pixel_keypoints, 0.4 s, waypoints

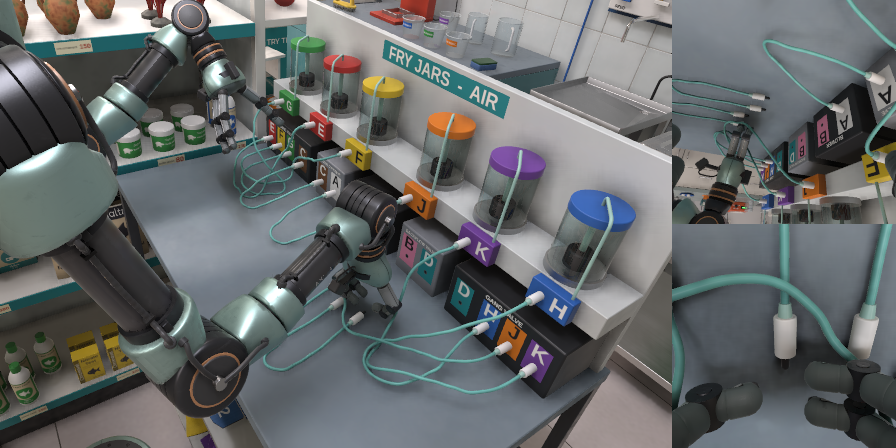R 57 146 897, 5 71 70, -75 -43 50, 23, tips 0 -21 129, 12 20 130, -12 19 131. L -164 -184 990, 49 85 16, 56 -45 69, 126, tips 0 75 146, 12 -74 146, -12 -74 147. Base. Camera 1516, 7 -80 -59

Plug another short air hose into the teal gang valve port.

R527563491536636494519620491t500500500i500500500m500501500 L386280500440345498393379502t500500500i500499500m500500500 B500500500
